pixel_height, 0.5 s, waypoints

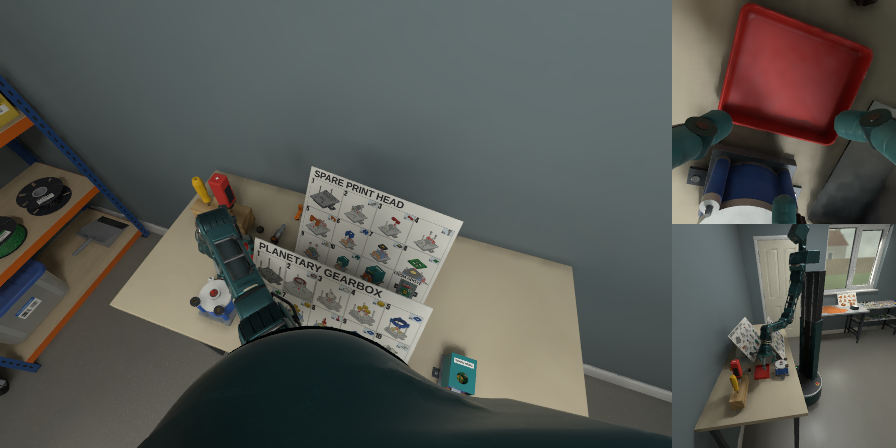R -289 764 400, 12 99 3, 85 -9 -51, 79, tips 0 -48 152, 41 24 152, -41 24 152. Base. Camera 861, 0 83 56, 100 0 0

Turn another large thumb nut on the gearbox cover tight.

R240269097500500500501t500500500i500500500m499501500 B500500500
